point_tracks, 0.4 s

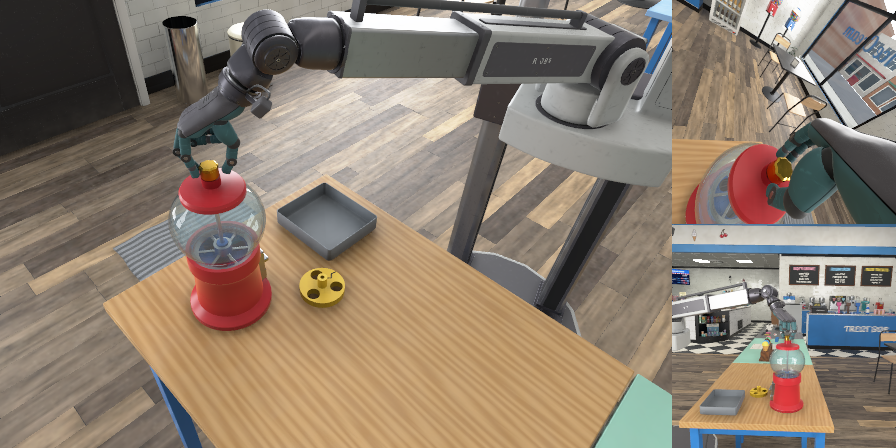R -207 -94 801, -3 73 69, -99 5 -9, 35, tips 15 23 122, 24 72 123, 6 73 123, -9 31 78, -18 32 69. Base. Camera 835, 3 -73 -68
0: (197.0, 100.7, 0.718)
1: (226.2, 165.3, 0.804)
2: (192.4, 166.7, 0.798)
3: (0.015, 0.023, 0.122)
4: (0.024, 0.072, 0.123)
5: (0.006, 0.073, 0.123)
6: (-0.009, 0.031, 0.078)
7: (-0.018, 0.032, 0.069)
base: (0.000, 0.000, 0.000)

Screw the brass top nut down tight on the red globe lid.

0: (197.2, 99.6, 0.720)
1: (221.0, 157.7, 0.818)
2: (196.4, 173.2, 0.785)
7: (-0.018, 0.033, 0.071)
